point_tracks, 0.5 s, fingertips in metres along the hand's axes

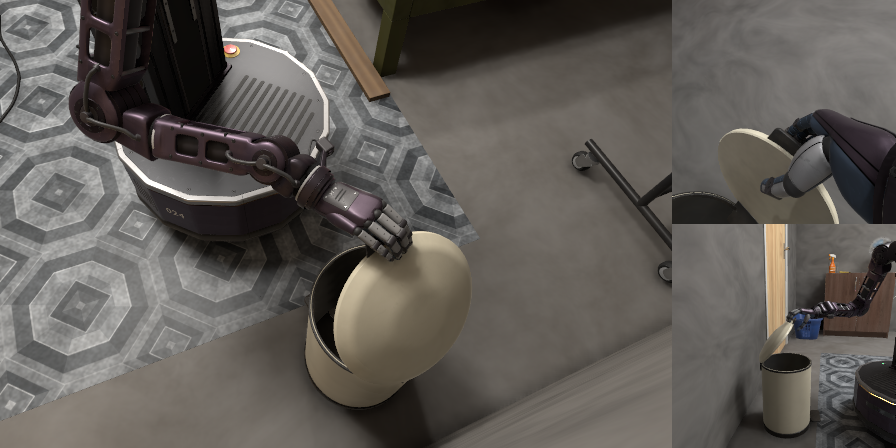R 77 23 690, 55 67 50, 63 6 -77, 48, tips 13 9 105, 18 70 105, 3 69 105, -11 70 102, -23 71 92. Camera 1137, 8 -48 -87
0: (343.3, 179.8, 0.629)
1: (371.7, 236.9, 0.716)
2: (405.5, 241.0, 0.664)
3 thumb: (0.013, 0.009, 0.105)
4 index: (0.018, 0.070, 0.105)
5 middle: (0.003, 0.069, 0.105)
6 ring: (-0.011, 0.070, 0.102)
7 little: (-0.023, 0.071, 0.092)

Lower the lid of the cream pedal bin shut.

0: (305.3, 181.9, 0.753)
1: (341.1, 232.8, 0.827)
2: (367.2, 227.4, 0.775)
4 index: (0.018, 0.069, 0.105)
